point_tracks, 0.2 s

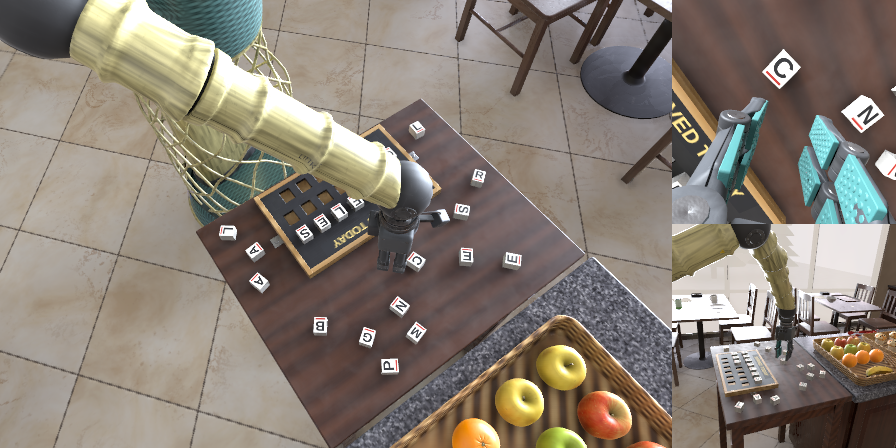R 109 56 890, 4 46 89, -18 88 -44, 40. Base. Camera 1768, -4 -46 -89
0: (396.5, 223.4, 0.783)
1: (393.9, 237.9, 0.903)
2: (389.8, 266.5, 0.876)
base: (0.000, 0.000, 0.000)

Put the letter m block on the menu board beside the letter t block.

0: (409.2, 257.2, 0.758)
1: (408.6, 268.9, 0.877)
2: (397.5, 297.2, 0.852)
